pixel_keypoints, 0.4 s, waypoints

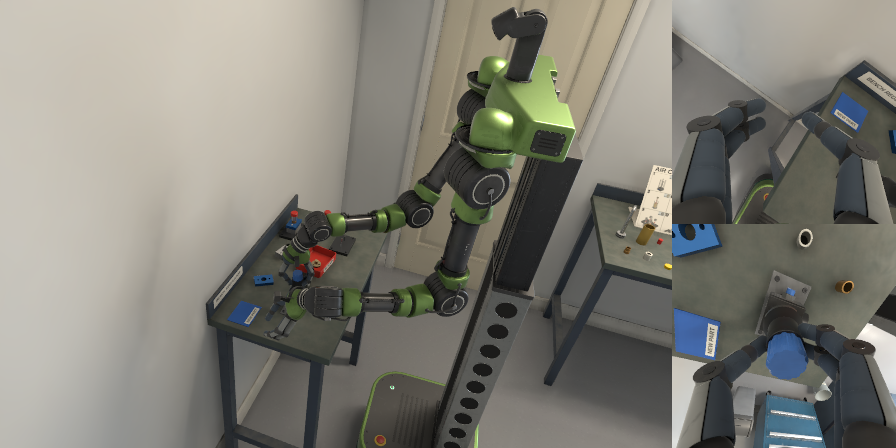R -131 193 1652, -2 81 59, 99 -6 11, 28, tips 0 -24 144, 12 23 146, -12 21 145. L -189 291 1403, -70 61 38, -19 -66 72, 40, tips 0 29 145, 12 -28 146, -12 -28 146. Base. Camera 2094, 9 -81 -57

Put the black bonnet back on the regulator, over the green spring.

R460543502455585502466584501t500533484i500474490m500475490 L462615501t500499500i500500500m500500500 B500500500
